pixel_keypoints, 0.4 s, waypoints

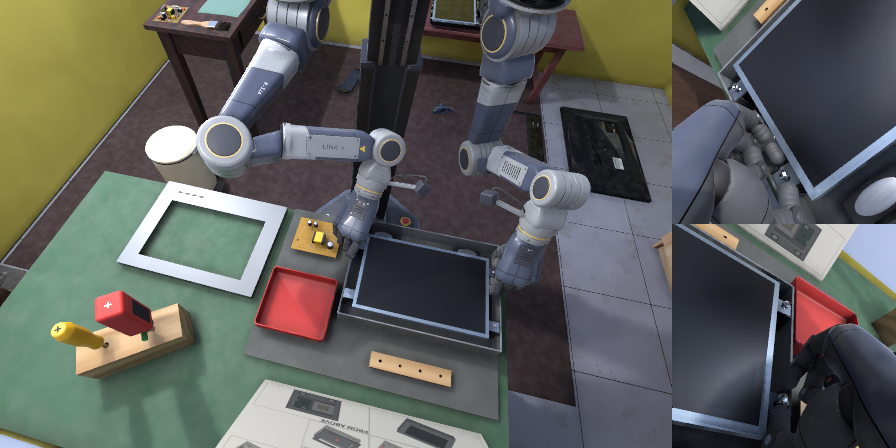R 48 52 772, -4 57 82, -47 71 -52, 8, tips 18 30 106, 18 63 108, 6 44 74, -10 40 66, -21 39 60. L 349 112 741, 6 36 93, 33 -89 33, 9, tips 18 -30 107, 18 -64 108, 6 -43 74, -10 -40 66, -21 -39 60. Base. Camera 1576, 1 -52 -86

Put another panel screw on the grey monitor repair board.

R525487500521527498518537503t499506500i501494500m500500500r500500500l500500500 L679553502656568500654581503t500495500i501506500m500500499r500500501l500501500 B500500500
